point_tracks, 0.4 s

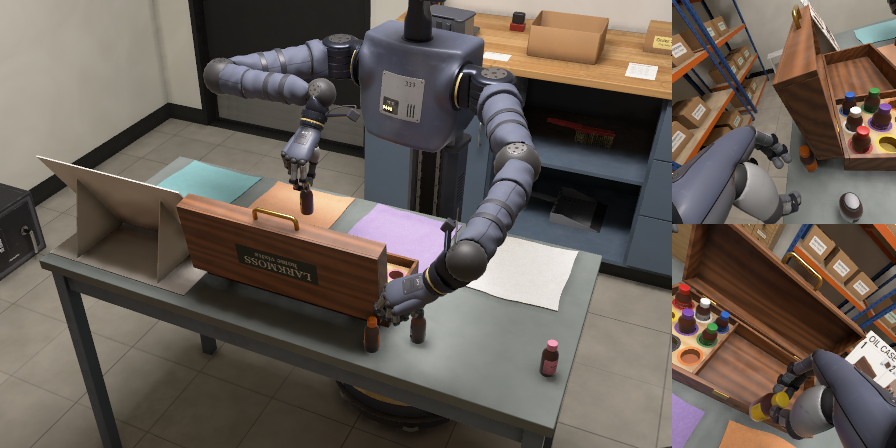R -72 -97 1756, 2 83 55, -50 49 -71, 12, tips 16 33 124, 24 60 125, 6 61 125, -10 43 56, -22 42 51. L 131 177 1437, 2 62 78, 100 -1 -1, 36, tips 15 -21 124, 23 -72 125, 7 -73 126, -10 -40 66, -21 -39 60. Base. Camera 1885, -1 -83 -56
0: (303.4, 139.3, 1.689)
1: (308.9, 180.4, 1.768)
2: (301.9, 186.3, 1.744)
3: (0.016, 0.033, 0.124)
4: (0.024, 0.060, 0.125)
5: (0.006, 0.061, 0.125)
6: (-0.010, 0.043, 0.056)
7: (-0.022, 0.042, 0.051)
10: (403.8, 277.5, 1.343)
11: (414.4, 311.2, 1.437)
12: (386.4, 311.5, 1.437)
13: (0.015, -0.021, 0.124)
14: (0.023, -0.072, 0.125)
15: (0.007, -0.073, 0.126)
16: (-0.010, -0.040, 0.066)
17: (-0.021, -0.039, 0.060)
base: (0.000, 0.000, 0.000)

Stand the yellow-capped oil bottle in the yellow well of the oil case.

0: (332.7, 149.1, 1.645)
1: (335.4, 191.8, 1.719)
2: (331.8, 195.8, 1.704)
3: (0.016, 0.050, 0.118)
4: (0.022, 0.053, 0.123)
5: (0.006, 0.053, 0.121)
10: (385.6, 278.7, 1.362)
11: (397.4, 311.9, 1.455)
12: (369.5, 312.2, 1.456)
17: (-0.022, -0.039, 0.059)
